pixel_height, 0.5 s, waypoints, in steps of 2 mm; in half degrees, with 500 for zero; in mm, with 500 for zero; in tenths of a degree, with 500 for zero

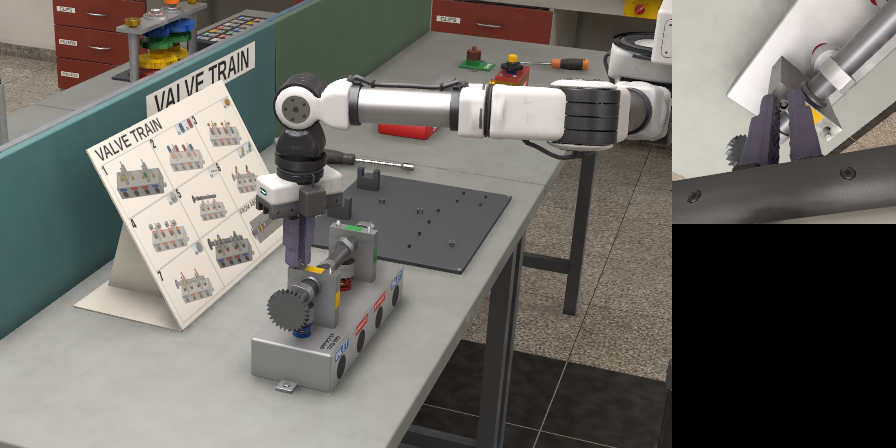R -32 653 1416, -1 100 1, 85 0 53, 9. Base. Camera 1671, 1 39 92, 100 -3 0

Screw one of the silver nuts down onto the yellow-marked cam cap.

R297254509500614500491
